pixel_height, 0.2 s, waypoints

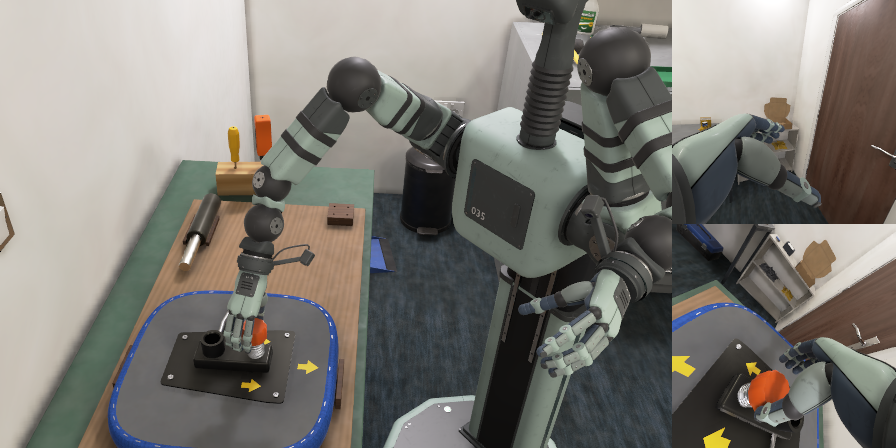R -136 826 824, -2 100 0, -28 -1 -96, 63, tips 9 -1 104, 18 74 105, 4 75 105, -11 75 102. L 241 523 532, -88 47 -7, 5 23 97, 81, tips 13 10 103, 18 -89 104, 3 -89 105, -11 -90 102. Base. Camera 992, 1 58 82, 100 -2 0

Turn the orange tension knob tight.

R268331166499500500493t505508501i500501500m500500500r500500500 L537329469500500500500 B500500500
